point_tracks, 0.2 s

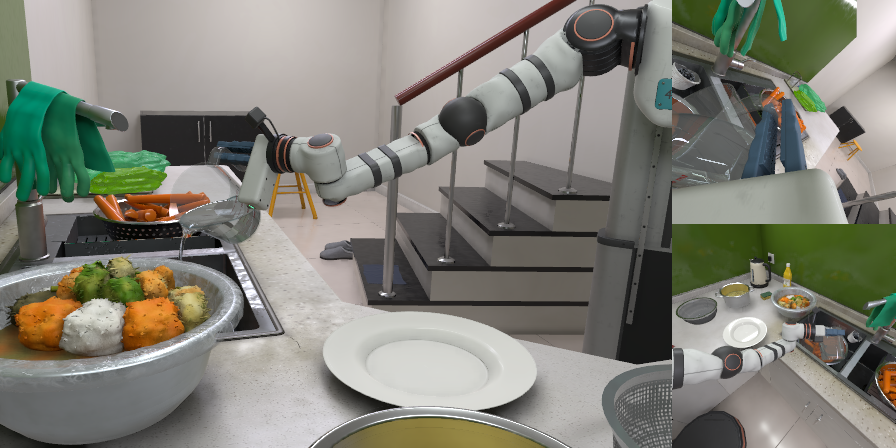R -204 -136 1090, -89 -11 45, 24 -94 25, 10. Camera 375, 3 -97 -25
0: (279.0, 152.7, 1.036)
1: (221.3, 156.2, 1.086)
2: (226.1, 141.4, 1.094)

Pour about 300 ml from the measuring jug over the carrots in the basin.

0: (278.2, 149.9, 1.032)
1: (220.4, 149.8, 1.081)
2: (223.5, 139.7, 1.085)
